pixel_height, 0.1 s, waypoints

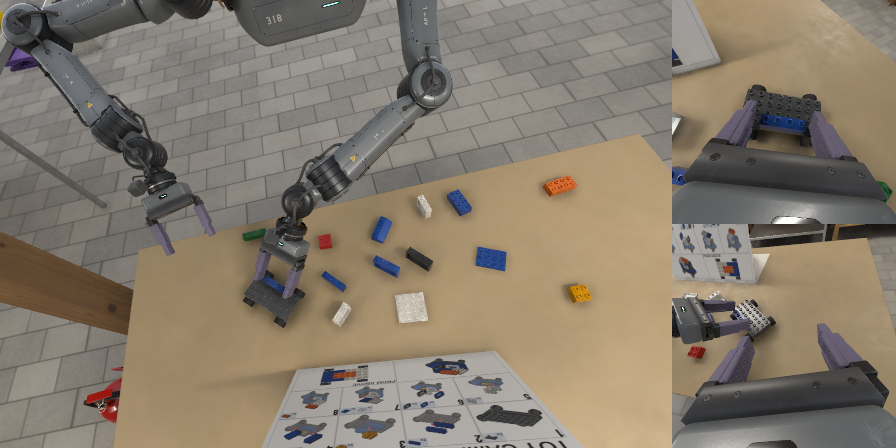R -432 630 328, 33 57 -75, -91 0 -41, 89. L -259 723 249, -42 61 -67, -85 0 53, 76. Camera 785, -14 87 47, 99 15 0

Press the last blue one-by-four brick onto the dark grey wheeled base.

R208241155500495500473 L278279084500500500500
